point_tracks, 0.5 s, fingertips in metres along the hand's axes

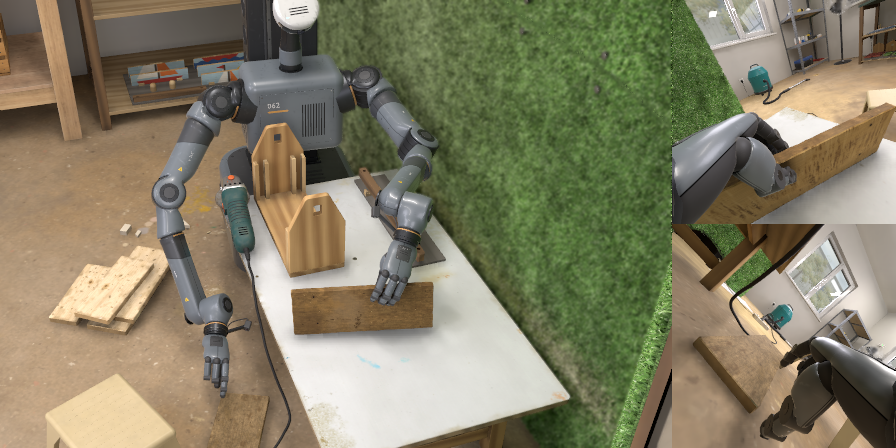R -310 430 2212, -10 99 3, 17 5 -98, 54, tips 17 -2 124, 28 94 125, 6 43 75, -13 40 67. L 97 166 1973, -38 82 44, 4 -46 89, 10, tips 17 -32 124, 25 -58 124, 6 -57 124, -13 -56 121. Base. Camera 1711, 1 -81 -59
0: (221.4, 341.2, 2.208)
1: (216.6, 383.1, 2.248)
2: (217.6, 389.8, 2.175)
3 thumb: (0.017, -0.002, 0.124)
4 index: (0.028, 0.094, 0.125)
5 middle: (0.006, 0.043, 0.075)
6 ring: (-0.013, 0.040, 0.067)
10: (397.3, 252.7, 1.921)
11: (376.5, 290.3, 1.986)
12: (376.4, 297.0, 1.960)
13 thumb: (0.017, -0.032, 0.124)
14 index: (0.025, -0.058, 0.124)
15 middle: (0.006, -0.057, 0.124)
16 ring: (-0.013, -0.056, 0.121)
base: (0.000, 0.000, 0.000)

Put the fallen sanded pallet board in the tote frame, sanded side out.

0: (229.1, 340.9, 2.217)
1: (217.1, 383.6, 2.243)
2: (228.0, 389.1, 2.179)
3 thumb: (0.017, -0.002, 0.123)
10: (397.4, 252.2, 1.920)
11: (376.5, 290.9, 1.982)
12: (376.5, 295.4, 1.964)
13 thumb: (0.021, -0.068, 0.108)
14 index: (0.024, -0.041, 0.117)
15 middle: (0.006, -0.043, 0.116)
16 ring: (-0.014, -0.054, 0.120)
